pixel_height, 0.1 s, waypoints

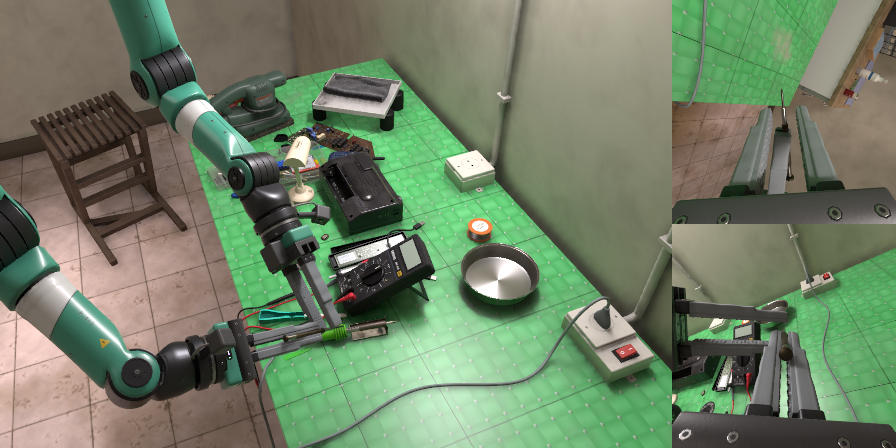R -73 688 521, 85 27 45, 27 50 -82, 5. L -52 691 543, 42 58 -70, 62 -75 -25, 25. Base. Camera 923, -4 68 74, 100 5 0

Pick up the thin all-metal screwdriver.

R310334235500500500495 L325322233500500500506 B500500500
